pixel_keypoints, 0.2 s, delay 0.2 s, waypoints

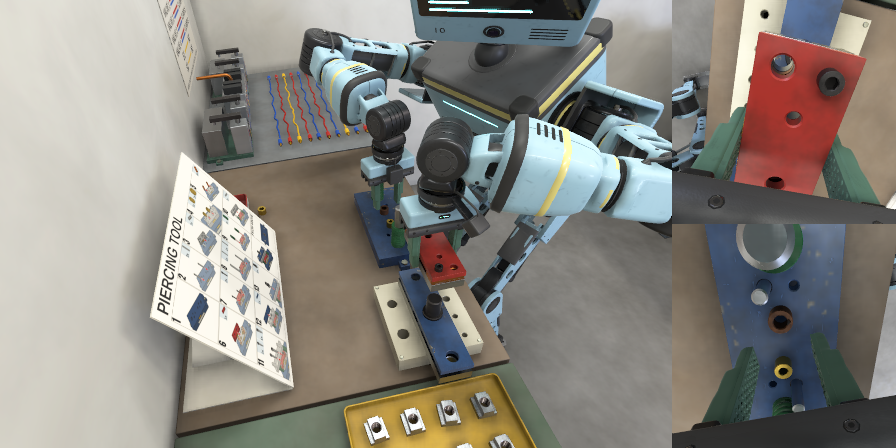R 122 -56 961, 7 75 65, 93 -29 23, 44. L 167 54 691, 7 75 65, -98 18 -9, 56. Camera 681, -7 -75 -66

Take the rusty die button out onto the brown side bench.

R549408523540474523558465520 L603458495578546496615536495
